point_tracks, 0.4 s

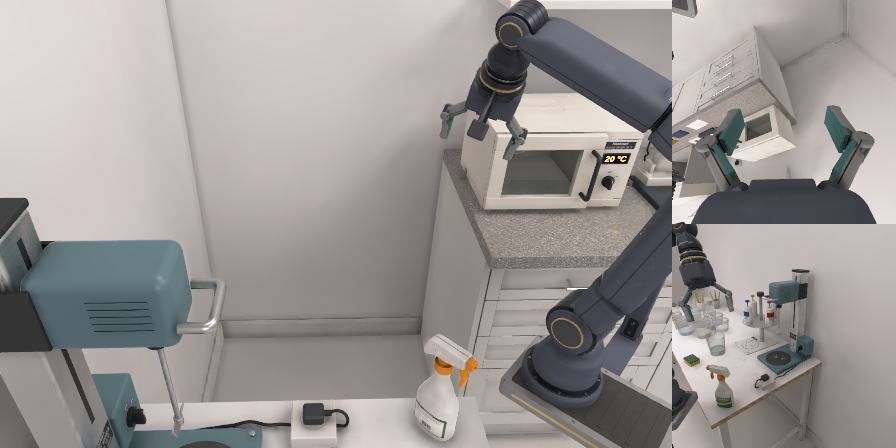R 230 -131 869, -3 54 84, -92 -36 19, 94. Camera 1740, 0 -83 -56
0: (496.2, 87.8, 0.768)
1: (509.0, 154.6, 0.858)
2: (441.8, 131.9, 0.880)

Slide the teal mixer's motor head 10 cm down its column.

0: (472.1, 102.9, 0.727)
1: (458.4, 171.1, 0.817)
2: (422.3, 156.3, 0.820)
